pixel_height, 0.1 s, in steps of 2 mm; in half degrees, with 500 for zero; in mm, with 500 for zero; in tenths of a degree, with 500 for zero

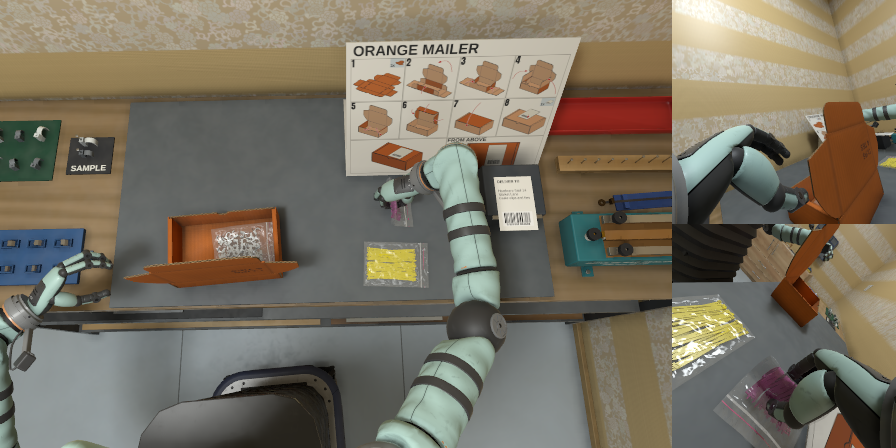R 117 974 328, 1 100 0, -100 1 -1, 5, tips 14 27 103, 17 41 103, 4 47 104. L -405 832 143, 79 58 21, -20 55 -81, 42, tips 13 -12 104, 18 -66 105, 3 -67 105. Base. Camera 1808, 0 96 28, 100 0 0

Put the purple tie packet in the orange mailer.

R388201433500500500495t499502500i500498500m500497500 L103279488500500500501t500500500i500500500m500500500 B500500500
